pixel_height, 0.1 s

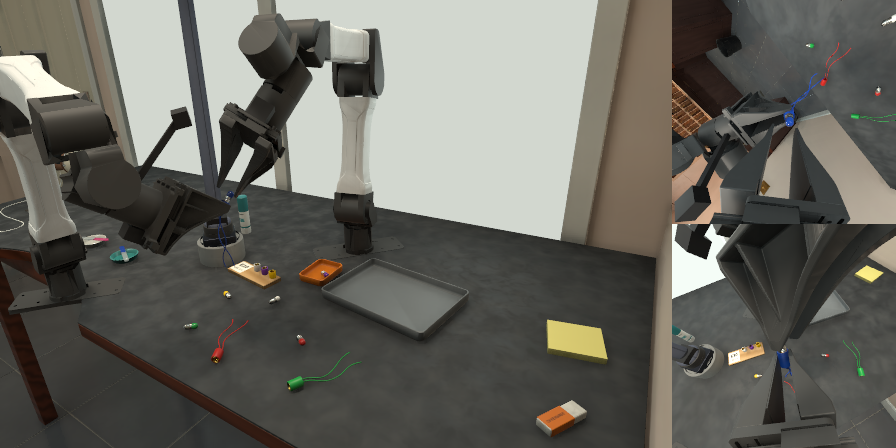R -185 225 639, 65 60 47, 61 -4 -79, 13. L -168 197 645, -53 71 -47, 84 51 -17, 27. Camera 444, -2 38 92, 100 5 0

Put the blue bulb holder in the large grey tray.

R220204219500500500490 L232189239530463522500
